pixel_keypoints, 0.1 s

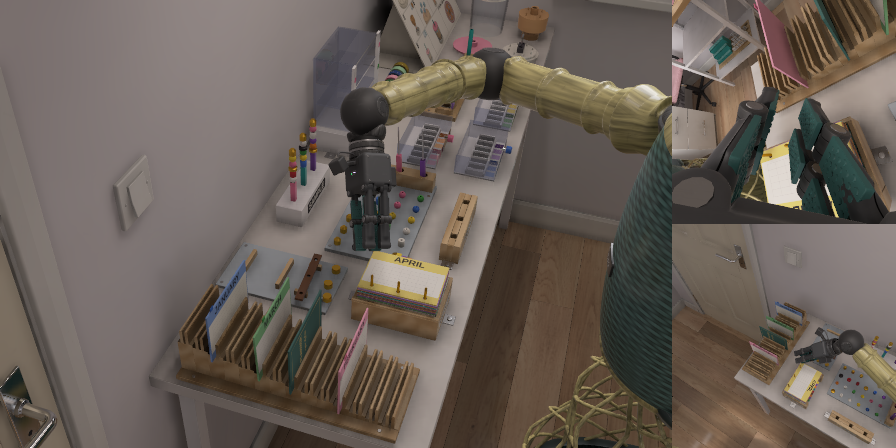R 62 27 1389, 5 99 -14, -43 15 89, 22. Base. Camera 1091, 1 -77 -64

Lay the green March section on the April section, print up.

R514426477526528487513530486 B500500500
